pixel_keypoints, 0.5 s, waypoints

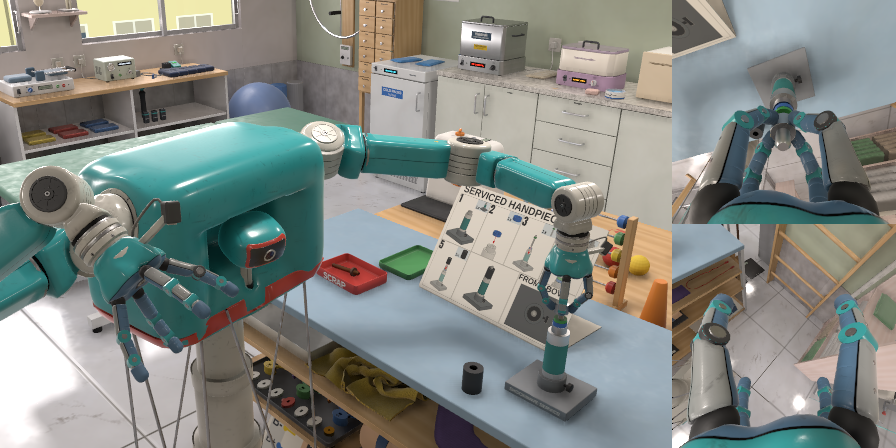R -173 121 795, 71 71 -2, -59 58 -56, 126, tips 0 -73 123, 72 0 123, 0 72 123, -72 0 123. L 438 158 1323, 0 92 38, 93 14 -33, 20, tips 0 16 123, 17 0 123, 0 -18 123, -17 0 122. Base. Camera 869, 0 -92 -39

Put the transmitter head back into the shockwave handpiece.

R279545501394595500303720500m500500500 L732546503730631506716627502t500486492i480499489m500521489r519499490 B500500500
